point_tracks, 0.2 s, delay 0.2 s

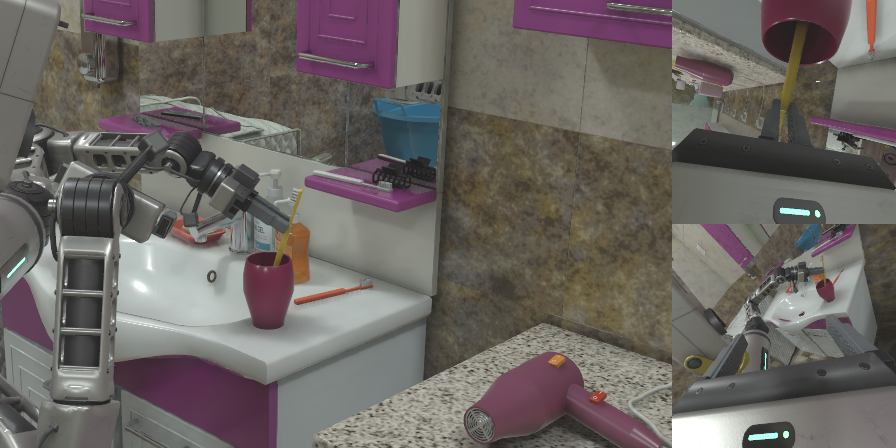R -256 -33 1355, -3 -8 100, 89 46 6, 110. L -90 -2 1897, 83 55 5, 16 -33 93, 12. Camera 762, 3 -95 -30
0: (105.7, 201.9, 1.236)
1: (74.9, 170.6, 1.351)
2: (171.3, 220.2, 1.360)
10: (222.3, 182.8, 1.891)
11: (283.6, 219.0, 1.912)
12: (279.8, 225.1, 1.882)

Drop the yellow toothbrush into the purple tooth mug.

0: (105.7, 201.9, 1.236)
1: (74.8, 170.5, 1.351)
2: (171.2, 220.2, 1.360)
10: (213.8, 211.6, 1.910)
11: (273.7, 248.3, 1.926)
12: (271.2, 252.4, 1.907)
